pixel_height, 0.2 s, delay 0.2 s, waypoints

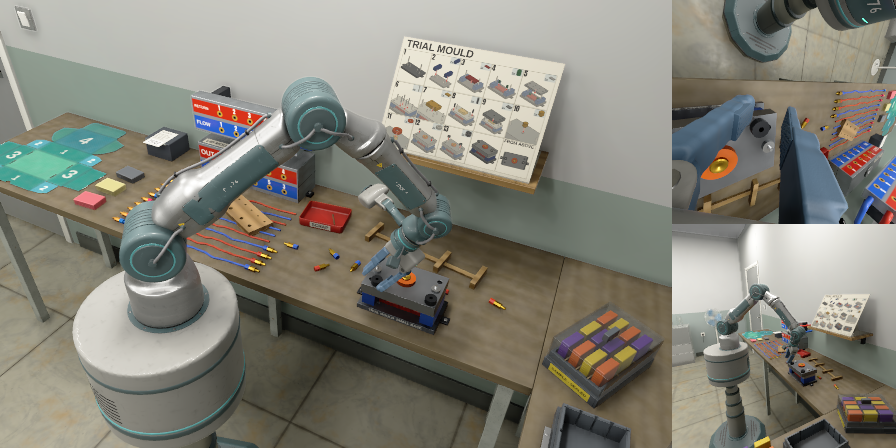R 103 898 1005, -51 84 19, -65 -52 56, 37. Camera 1059, 1 60 80, 100 -2 0

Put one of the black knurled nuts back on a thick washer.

R370269162506457477500
